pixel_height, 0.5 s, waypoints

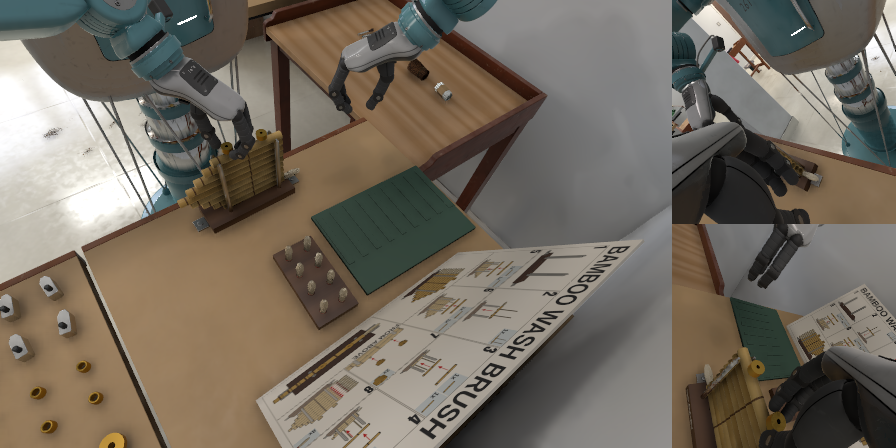R -131 427 412, -1 100 0, 95 1 -30, 18, tips 15 30 124, 23 64 125, 6 64 126. L 75 403 503, 0 100 1, 99 0 12, 24, tips 15 -28 124, 24 -66 125, 6 -66 125. Base. Camera 586, 7 84 54, 100 -9 0

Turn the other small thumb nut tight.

R224144159501413499501t500500500i500500500m500499500 L358101183500500500501t500500500i500501500m500500500 B500500500
